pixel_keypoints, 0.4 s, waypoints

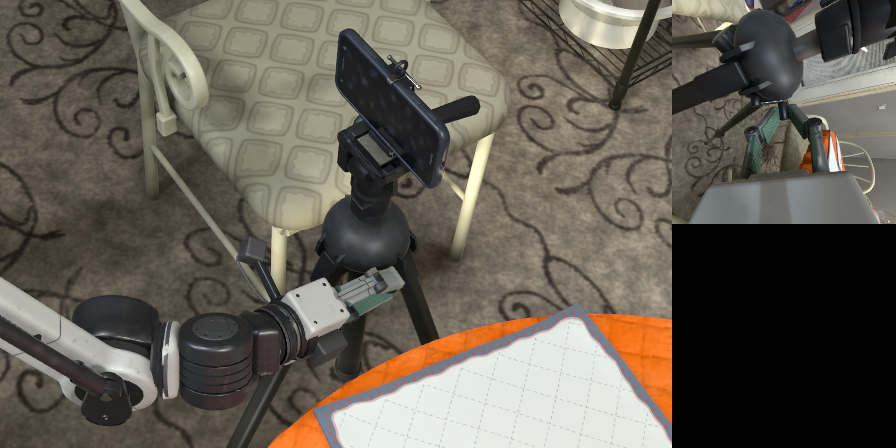R 57 70 1273, 71 -26 65, 44 -56 -71, 14. Base. Camera 1845, 6 -59 -81

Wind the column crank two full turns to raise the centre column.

R455660516538595494541581500 B500500500
